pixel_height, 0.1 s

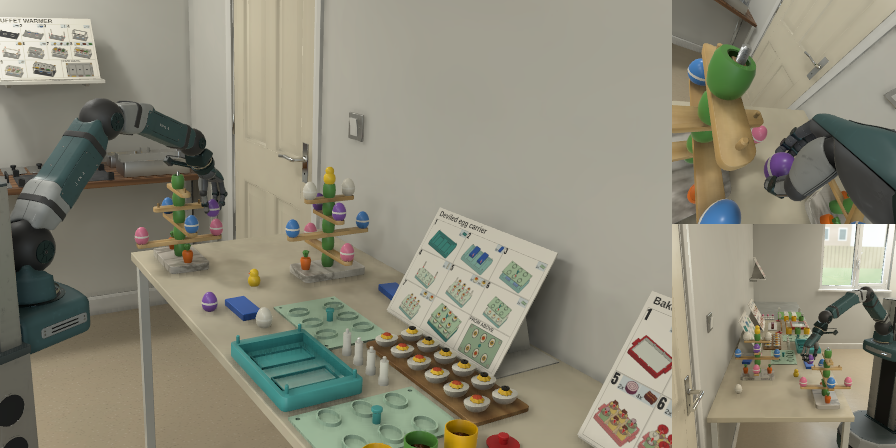R -349 556 2129, 0 100 -1, 42 1 91, 32, tips 15 22 124, 22 68 126, 4 70 125. Base. Camera 745, 1 27 96, 100 -3 0

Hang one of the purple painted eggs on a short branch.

R205193216501494500485t501514497i499490497m500496499 B500500500
